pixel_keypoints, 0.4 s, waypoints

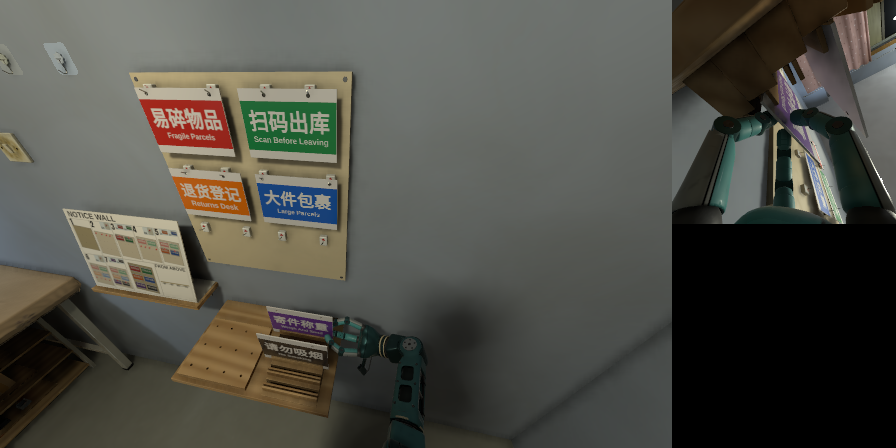R -17 334 691, -97 -22 7, 3 -45 -89, 17, tips 0 -16 152, 15 9 152, -15 8 152. Base. Head 86 33. Camera 734, 0 -84 -54

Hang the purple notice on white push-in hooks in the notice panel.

R532674500494660492494659508t500507500i495497500m505497500 B500500500
